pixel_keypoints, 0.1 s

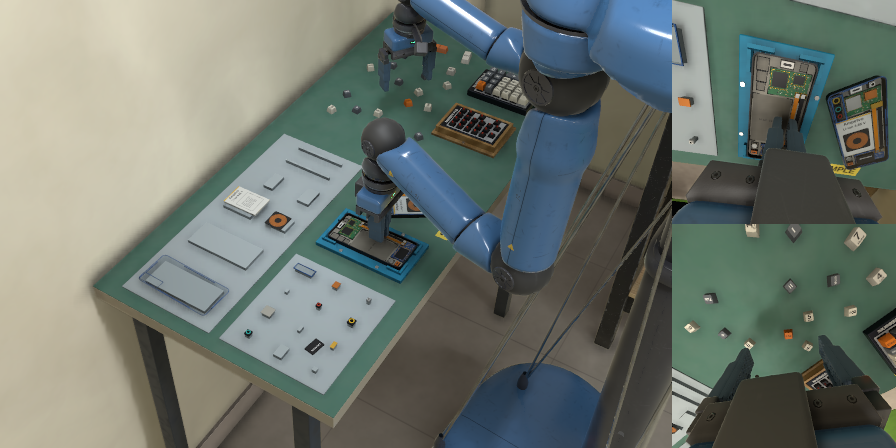R 153 -319 1958, 0 71 71, 92 -28 28, 94. L 81 14 1682, 0 70 71, 54 -60 59, 8. Base. Camera 2128, 0 -71 -71

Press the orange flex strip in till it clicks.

R571211500 L544442501546504502537520500 B500500500
